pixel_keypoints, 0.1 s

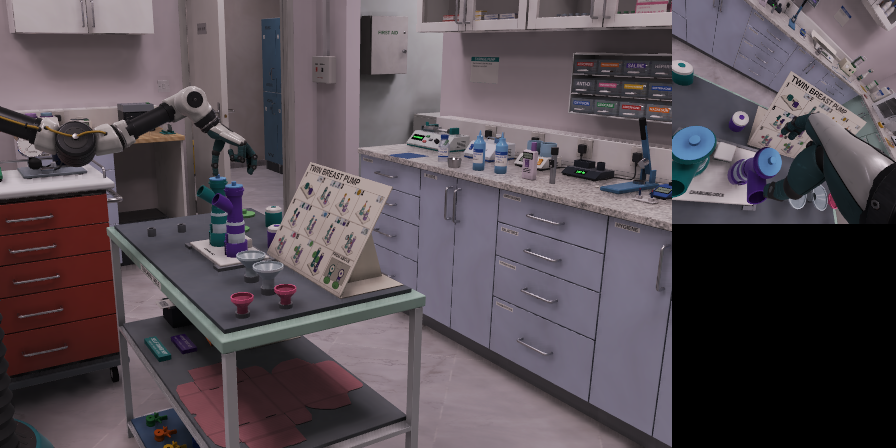R -288 -151 1882, 1 97 26, 96 -8 26, 80, tips 15 -1 124, 24 95 126, 6 95 125, -10 41 66, -22 39 59. Base. Camera 613, 0 -97 -26

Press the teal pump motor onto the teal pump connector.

R395353500377419499415416500t500499500i500500500m500501500r500500500l500500501 B500500500
